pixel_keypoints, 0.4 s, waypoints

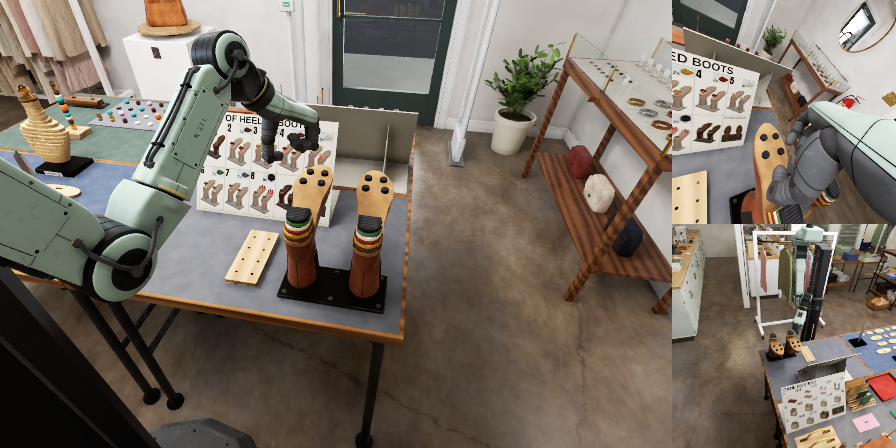R -94 -144 788, -1 76 65, 81 -38 45, 24, tips 22 25 129, 22 85 130, 8 52 88, -13 48 78. Base. Camera 714, 1 -76 -65

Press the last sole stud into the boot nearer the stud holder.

R440289432434383435456373442t499496503i499506502m500500501r500500501 B500500500
